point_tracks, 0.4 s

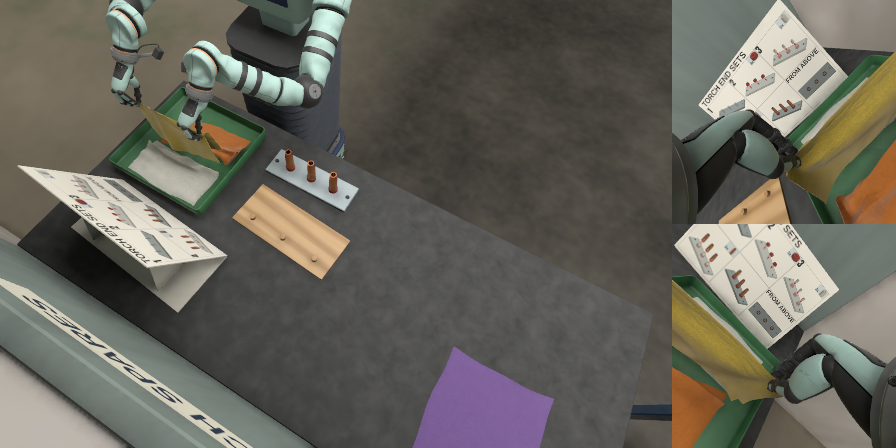R -560 -338 1089, -2 43 90, -50 78 -38, 0, tips 14 28 104, 18 39 104, 6 39 104. L -375 -238 1047, -2 43 90, 51 -78 38, 0, tips 14 -28 104, 18 -40 105, 3 -37 105. Base. Camera 1028, 2 -42 -91
0: (112.6, 67.9, 0.980)
1: (136.6, 99.4, 1.092)
2: (131.6, 104.1, 1.085)
3: (0.014, 0.028, 0.104)
4: (0.018, 0.039, 0.104)
5: (0.006, 0.039, 0.104)
10: (180.1, 102.6, 0.938)
11: (197.6, 131.6, 1.051)
12: (192.8, 136.8, 1.043)
13: (0.014, -0.028, 0.104)
14: (0.018, -0.040, 0.105)
15: (0.003, -0.037, 0.105)
base: (0.000, 0.000, 0.000)

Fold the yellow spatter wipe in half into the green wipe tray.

0: (118.4, 76.2, 1.010)
1: (141.1, 105.9, 1.122)
2: (136.3, 110.6, 1.115)
3: (0.016, 0.054, 0.093)
4: (0.015, 0.022, 0.095)
5: (0.004, 0.032, 0.100)
10: (183.8, 110.5, 0.967)
11: (200.6, 137.7, 1.080)
12: (195.9, 142.8, 1.072)
13: (0.016, -0.054, 0.092)
14: (0.015, -0.021, 0.095)
15: (0.005, -0.029, 0.100)
